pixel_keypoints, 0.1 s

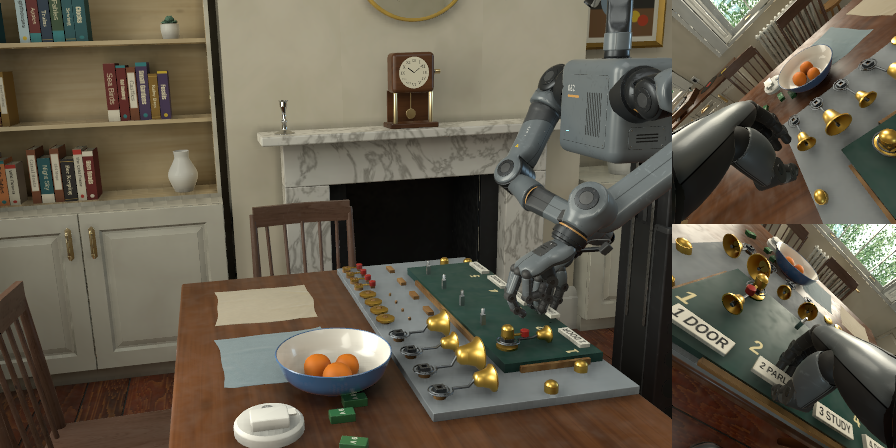R 497 194 1587, 4 97 24, -98 8 -18, 19, tips 16 28 123, 25 64 125, 6 64 124, -13 42 56. L 369 157 1270, 3 97 24, 98 -7 17, 29, tips 16 -24 123, 26 -70 124, 6 -70 124, -13 -40 66. Base. Camera 654, -3 -97 -24

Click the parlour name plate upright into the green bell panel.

R709551500711622499702624501t502515495i499492497m500493497r500500500 L695531500703620500682624500t500500500i500500500m500500500r500500500
